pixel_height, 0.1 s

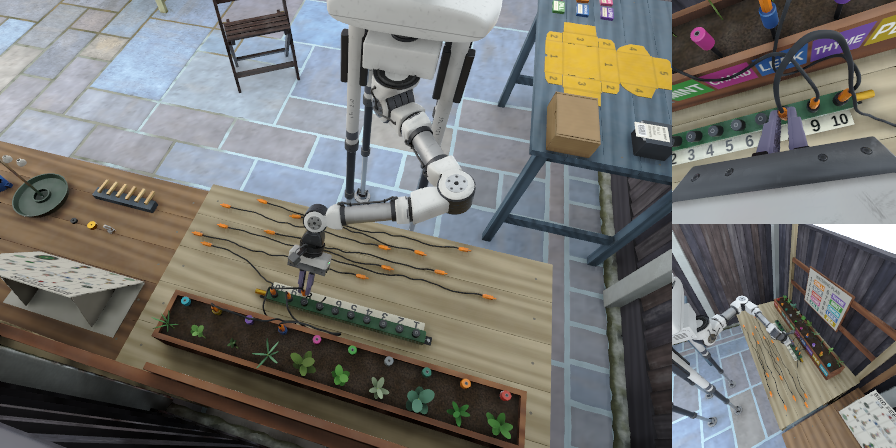R -114 1051 399, -19 78 -59, -95 1 32, 11. Base. Camera 1151, -2 86 51, 100 2 0

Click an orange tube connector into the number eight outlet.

R302292095498498503489 B500500500
